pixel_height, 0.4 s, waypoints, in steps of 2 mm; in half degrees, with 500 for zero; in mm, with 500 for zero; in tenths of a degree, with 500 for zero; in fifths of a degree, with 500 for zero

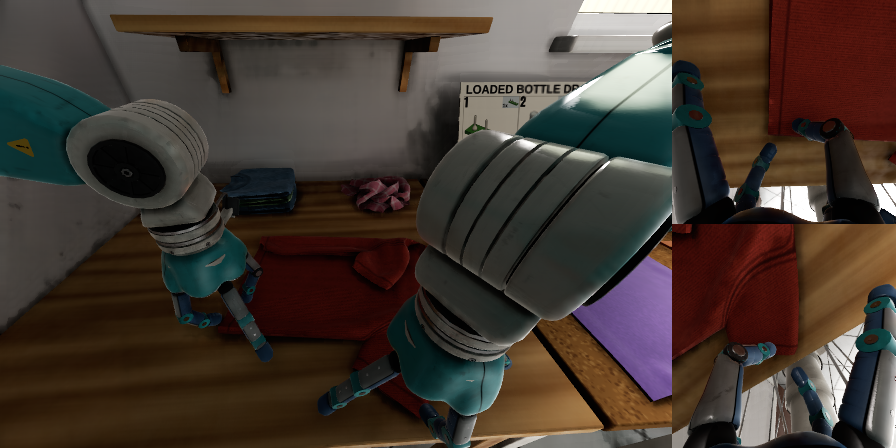R 85 275 84, 0 100 -1, 20 -1 -98, 28, tips 0 -21 123, 96 0 108, 0 21 123, -96 0 108. L -145 276 177, 0 100 1, 70 -1 72, 28, tips 0 21 123, 96 0 108, 0 -21 123, -92 0 112. Base. Head -11 37. Camera 1077, 0 61 80, 100 0 0

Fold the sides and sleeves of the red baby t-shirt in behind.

R413379396500500500501t500501500i500500500m500500500r501500501 L232309396500500500501t500499500i500500500m500500500r496500496
